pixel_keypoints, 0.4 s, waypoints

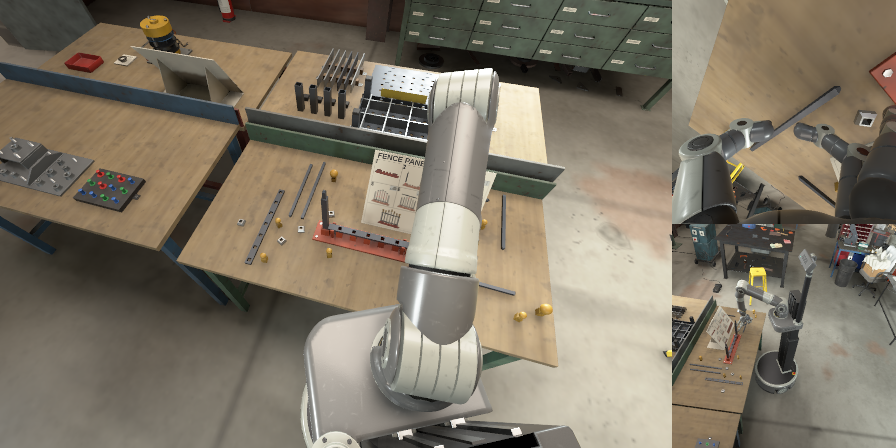R 406 171 1021, 23 66 71, -36 -62 69, 24, tips 0 -25 158, 30 124 157, 0 22 160, -30 125 157. Base. Head -10 58. Camera 1051, 0 -53 -85

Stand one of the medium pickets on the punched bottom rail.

R613534529606567542605555531t500500500m500500500r500500500
